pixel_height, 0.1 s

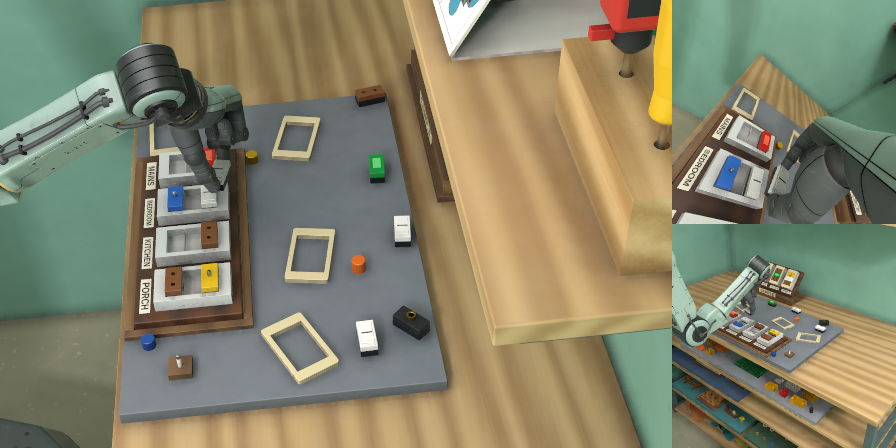R -210 961 1164, 15 99 -3, 19 0 98, 23, tips 19 27 148, 20 85 149, 8 54 76, -13 51 67. Camera 1071, -3 68 73, 100 5 0

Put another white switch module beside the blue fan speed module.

R195171103500477502485t501511498i501489498m500500500r500500500
